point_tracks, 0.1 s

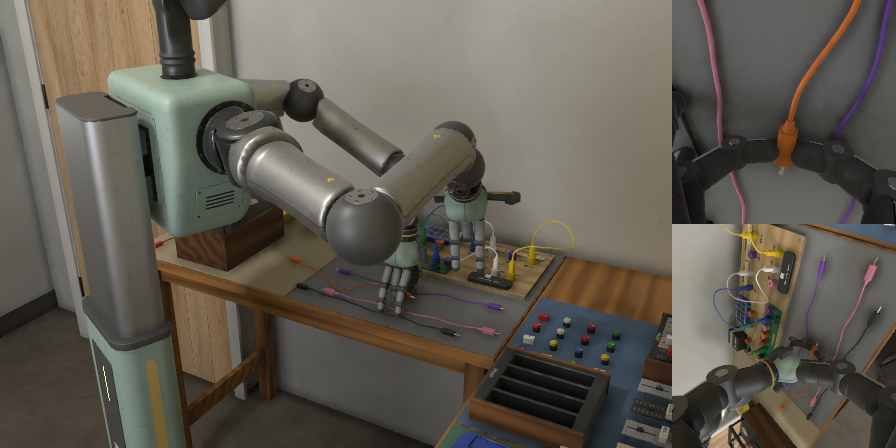R 261 -9 1406, 22 37 90, -8 93 -36, 16, tips 0 -18 129, 23 102 129, 0 16 131, -23 101 131. L 165 172 1694, 4 96 29, 56 -26 78, 6, tips 0 13 128, 23 -78 145, 0 -10 130, -23 -78 145. Base. Camera 849, -3 -91 -40
0: (464.6, 193.5, 1.297)
1: (468.3, 209.6, 1.412)
2: (468.0, 226.8, 1.399)
3: (0.000, -0.018, 0.129)
4: (0.023, 0.102, 0.129)
5: (0.000, 0.016, 0.131)
6: (-0.023, 0.101, 0.131)
10: (404.3, 247.9, 1.659)
11: (407.5, 294.0, 1.705)
12: (402.1, 297.8, 1.684)
13: (0.000, 0.013, 0.128)
14: (0.023, -0.078, 0.145)
15: (0.000, -0.010, 0.130)
16: (-0.023, -0.078, 0.145)
base: (0.000, 0.000, 0.000)

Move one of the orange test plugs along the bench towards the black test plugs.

0: (464.7, 193.5, 1.297)
1: (468.4, 209.6, 1.412)
2: (468.1, 226.9, 1.399)
5: (0.000, 0.017, 0.131)
6: (-0.023, 0.103, 0.128)
10: (404.4, 247.6, 1.659)
11: (407.1, 294.1, 1.702)
12: (403.0, 297.0, 1.686)
13: (0.000, 0.012, 0.127)
14: (0.023, -0.094, 0.136)
15: (0.000, -0.008, 0.128)
16: (-0.023, -0.097, 0.134)
